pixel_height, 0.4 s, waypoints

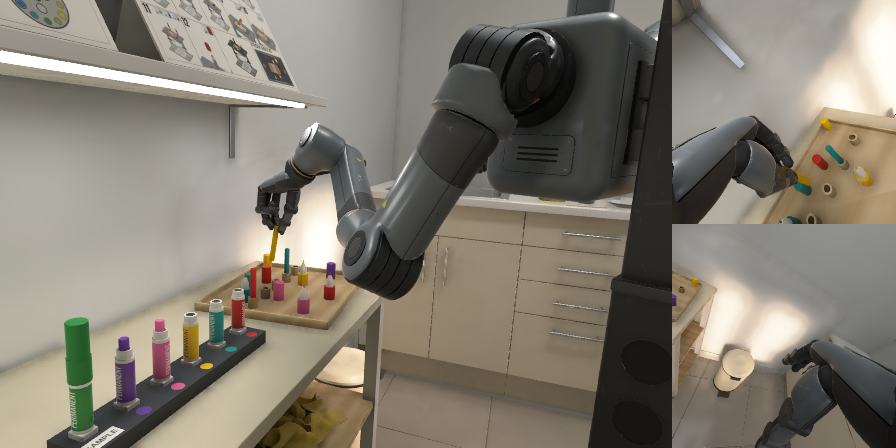R 446 77 1306, 0 100 0, -70 0 71, 96, tips 17 -13 122, 29 106 123, 6 107 125, -18 107 121. L -121 201 1033, -13 99 5, 74 13 -66, 3, tips 19 -34 124, 24 -53 122, 6 -54 120, -13 -40 67. Base. Camera 358, 1 18 98, 100 -4 0

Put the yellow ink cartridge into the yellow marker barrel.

R497169282 L250221192497499496497t501493498i500504498m500503498r500500500 B500500500
